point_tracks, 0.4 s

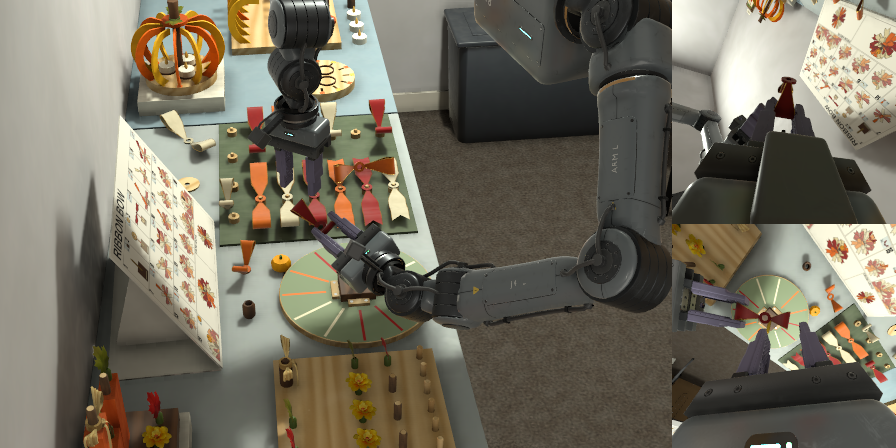R -59 -70 1729, 2 79 61, -88 -28 39, 42. L -12 7 1712, -62 -49 61, -70 70 -15, 27. Base. Camera 1255, -2 -80 -60
0: (296.0, 118.8, 1.656)
1: (315.8, 185.7, 1.717)
2: (283.1, 175.8, 1.742)
10: (374.9, 265.5, 1.640)
11: (317.3, 237.4, 1.709)
12: (337.4, 217.3, 1.716)
base: (0.000, 0.000, 0.000)

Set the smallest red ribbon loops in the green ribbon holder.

0: (295.9, 115.8, 1.650)
1: (317.9, 177.4, 1.724)
2: (279.9, 178.0, 1.725)
10: (375.1, 265.3, 1.640)
11: (317.8, 232.5, 1.703)
12: (337.2, 222.2, 1.722)
